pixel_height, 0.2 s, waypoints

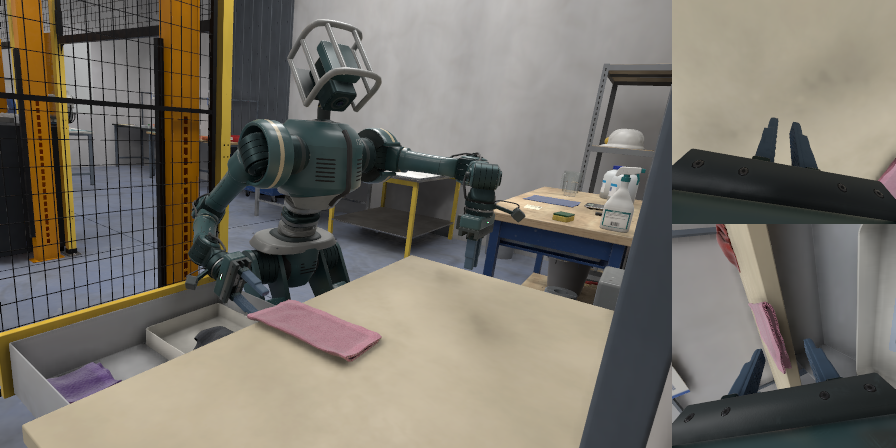R -140 406 876, 75 34 -57, -28 94 20, 55. L 352 305 970, 1 100 0, -60 1 -80, 18. Base. Camera 568, 2 24 97, 100 -8 0

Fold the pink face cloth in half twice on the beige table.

R260302161 L470262263500500500500 B500500500
